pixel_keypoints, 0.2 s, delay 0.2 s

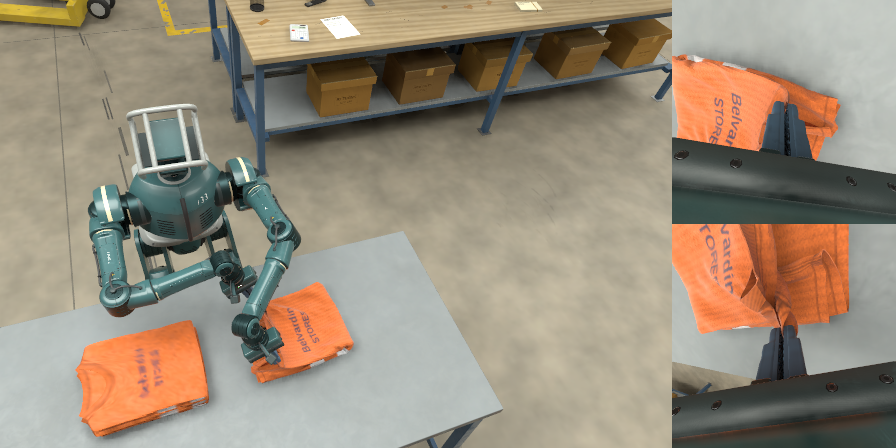R -271 236 1731, 32 57 76, -87 49 0, 3. L -182 408 1600, 31 61 73, -88 48 -3, 2. Base. Camera 2407, 9 -64 -76

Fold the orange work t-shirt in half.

R400579500419604500415607500 L423673500437701500441698500 B501489500
